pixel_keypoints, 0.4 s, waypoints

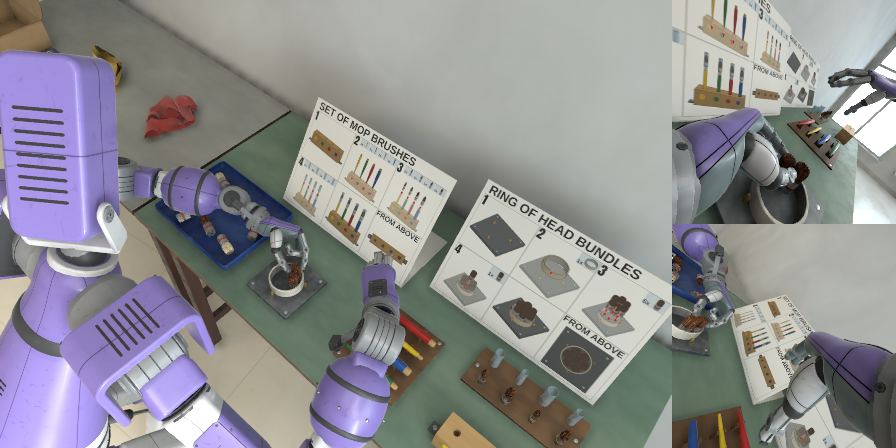R 91 134 1037, 25 24 94, -10 -96 27, 96, tips 15 -12 123, 21 106 124, 4 106 125, -13 107 122. L -96 100 1207, 25 94 -23, -96 21 -18, 10, tips 15 -29 124, 16 -63 125, 6 -45 63, -10 -42 57. Base. Camera 1062, 0 -63 -78

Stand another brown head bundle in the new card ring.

R532585500t500500500i500500500r500500500 L447491501454564501464560500t500501500i500500500m500500500r500500500
